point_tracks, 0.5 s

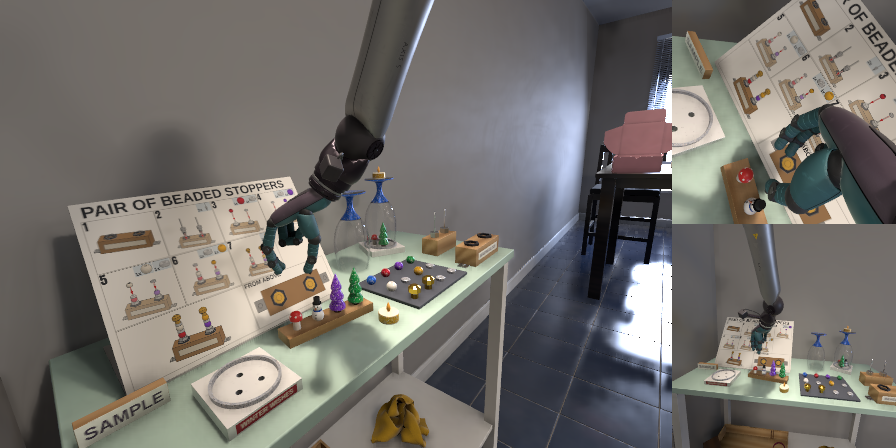R -72 71 537, 2 97 24, -99 -1 16, 34, tips 15 22 124, 24 72 125, 6 72 125, -10 40 66, -21 39 60. Camera 321, -7 -97 -23
0: (288.2, 194.7, 0.508)
1: (307.9, 265.2, 0.532)
2: (277.2, 264.1, 0.541)
3: (0.015, 0.022, 0.124)
4: (0.024, 0.072, 0.125)
5: (0.006, 0.072, 0.125)
6: (-0.010, 0.040, 0.066)
7: (-0.021, 0.039, 0.060)

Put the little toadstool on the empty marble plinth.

0: (289.9, 228.4, 0.518)
1: (309.2, 296.3, 0.542)
2: (278.9, 294.6, 0.551)
3: (0.015, 0.022, 0.125)
7: (-0.021, 0.040, 0.059)
